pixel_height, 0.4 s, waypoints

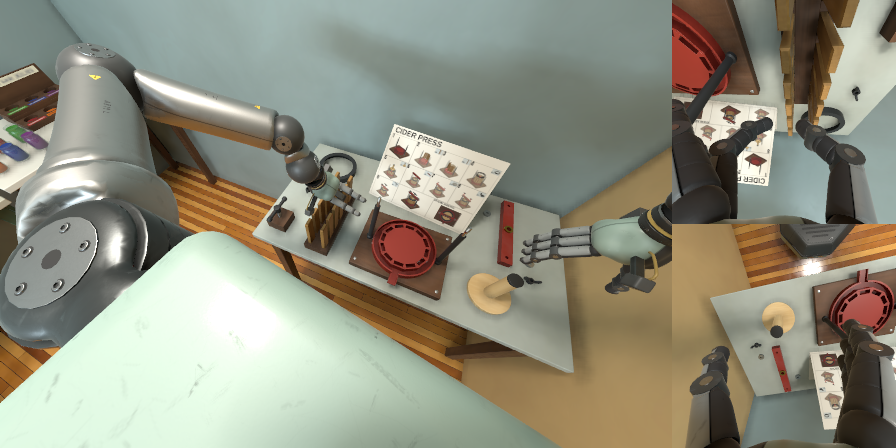R 466 423 163, -1 100 0, -85 0 52, 126, tips 0 -75 145, 23 74 147, 0 74 147, -23 74 147. L -9 568 467, 28 89 37, -85 5 53, 26, tips 0 23 145, 23 -103 129, 0 -21 147, -23 -100 132. Base. Camera 793, 0 85 53, 100 0 0

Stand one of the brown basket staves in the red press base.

R570267370i500500500m500500500r500500500 L333207160514489490501t500500500i500500500m500500500r500496496 B500500500
